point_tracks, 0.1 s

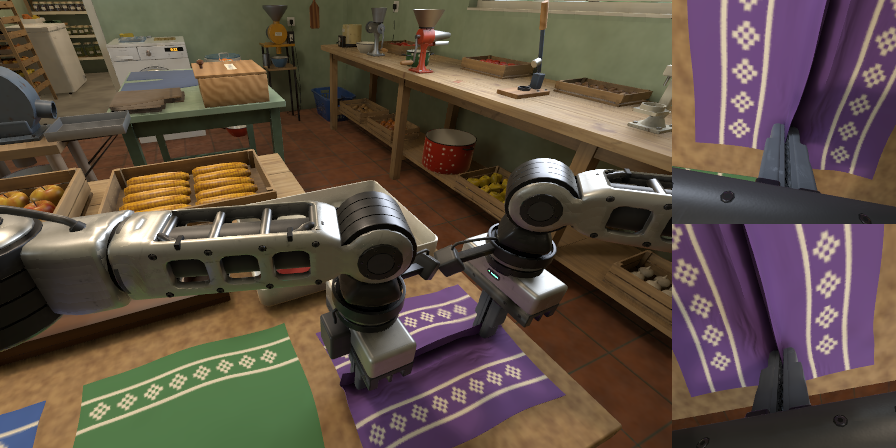R 207 141 451, 0 82 58, -39 -53 75, 2. L 31 181 392, 0 82 57, 38 53 -76, 2. Base. Head -12 35. Camera 1166, 0 -82 -57
0: (511.6, 259.4, 0.381)
1: (490.2, 330.5, 0.442)
2: (478.5, 318.3, 0.459)
10: (365.8, 306.4, 0.323)
11: (364.6, 381.2, 0.384)
12: (356.5, 365.0, 0.401)
base: (0.000, 0.000, 0.000)
head: (-0.209, 0.610)

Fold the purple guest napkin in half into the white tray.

0: (511.4, 259.3, 0.381)
1: (490.5, 330.4, 0.442)
2: (479.9, 319.4, 0.457)
10: (367.1, 306.5, 0.322)
11: (364.4, 380.7, 0.383)
12: (357.1, 366.1, 0.398)
head: (-0.206, 0.610)
